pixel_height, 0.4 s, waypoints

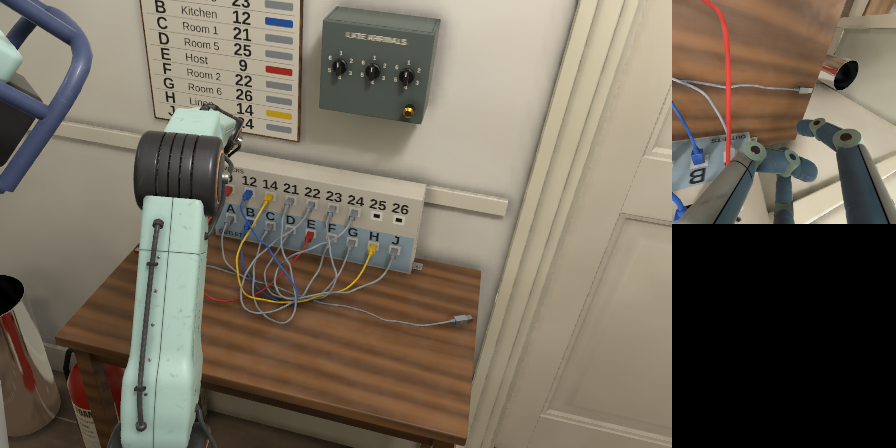R -280 707 1040, -37 89 25, -74 -45 51, 34, tips 0 26 111, 21 13 147, -21 12 147. Base. Camera 843, 3 57 82, 100 -6 0

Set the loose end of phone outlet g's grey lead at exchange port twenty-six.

R148240042500458501501t500500500i500500500m500500500 B500500500
